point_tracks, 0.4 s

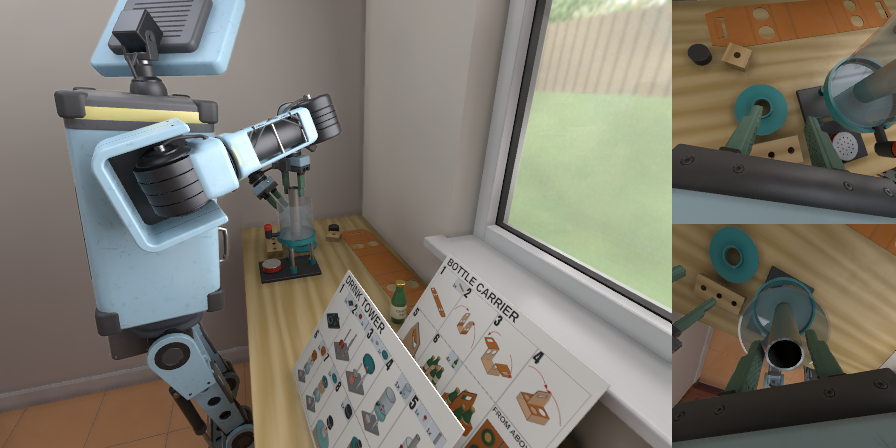R -138 -107 1134, 2 92 40, 82 21 -53, 51. L -202 -65 1309, 64 74 20, -16 39 -91, 51. Base. Camera 641, -1 -92 -40
0: (290.4, 154.1, 1.087)
1: (285.1, 188.7, 1.153)
2: (301.4, 192.1, 1.116)
10: (260.1, 181.8, 1.285)
11: (278.9, 209.2, 1.276)
12: (284.6, 202.8, 1.341)
base: (0.000, 0.000, 0.000)

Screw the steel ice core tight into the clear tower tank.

0: (289.9, 154.1, 1.086)
1: (282.1, 191.6, 1.126)
2: (303.4, 189.2, 1.143)
10: (260.1, 181.7, 1.285)
11: (278.8, 209.1, 1.276)
12: (284.5, 202.7, 1.341)
